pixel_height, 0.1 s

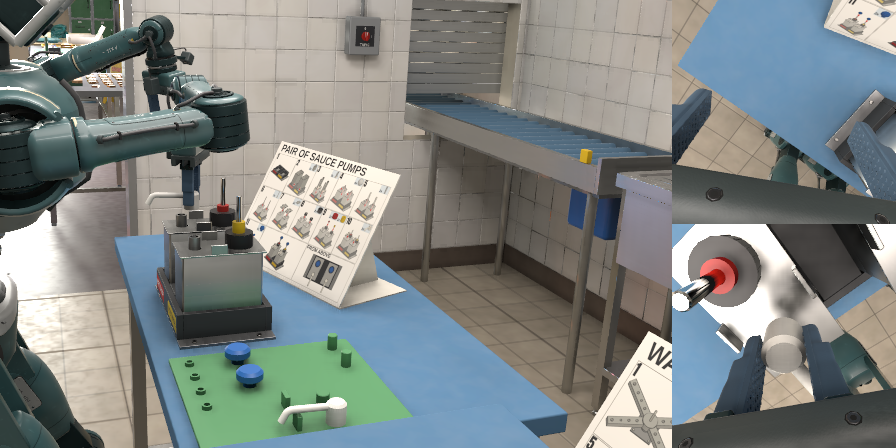R -269 404 1533, 0 100 0, -10 0 -99, 30. L -362 306 1815, 12 99 11, 71 -1 -71, 107. Base. Camera 623, 1 28 96, 100 -4 0

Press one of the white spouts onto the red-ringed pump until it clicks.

R185197216500500500489 B500500500
